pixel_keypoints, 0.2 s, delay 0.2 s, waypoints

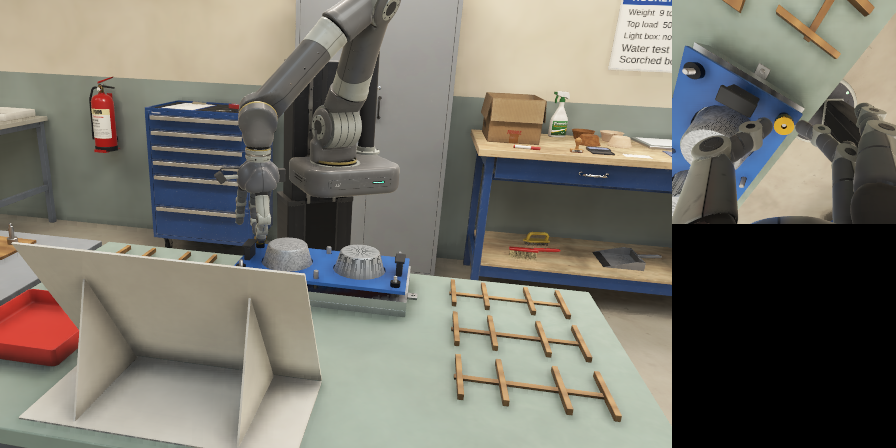R -190 14 1331, -4 95 32, -32 -31 89, 31, tips 0 -28 175, 30 100 174, 0 26 177, -30 97 175. Base. Camera 549, 4 -95 -32

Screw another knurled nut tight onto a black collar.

R416417487420494486412483490t500495501i500523484m500504501r500524484 B500500500
